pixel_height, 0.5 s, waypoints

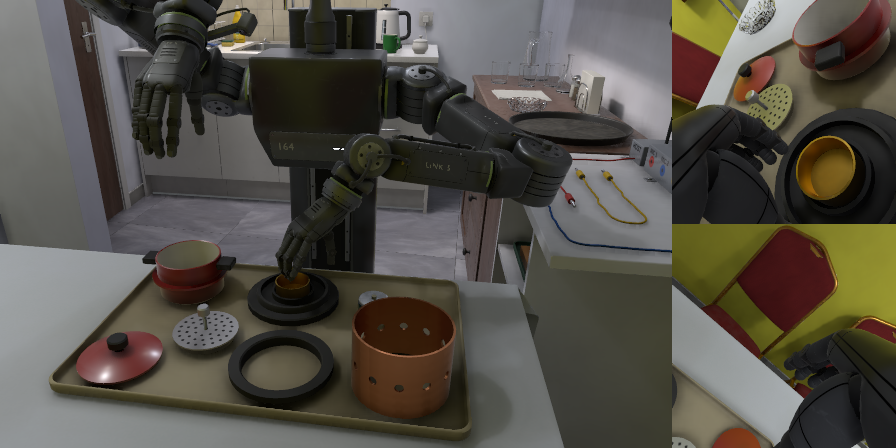R -192 179 658, 0 100 0, -16 0 -99, 81, tips 13 -10 103, 18 89 104, 3 90 105, -11 90 102, -24 88 86. L -45 419 764, -1 100 1, 89 0 45, 67, tips 13 1 104, 18 -79 105, 4 -79 105, -10 -79 102, -23 -81 90. Base. Camera 503, 0 41 91, 100 0 0

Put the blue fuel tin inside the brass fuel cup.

R184137324500500500500 L368270093498529499501t500500500i500500500m500500500r500500500l500501500 B500500500
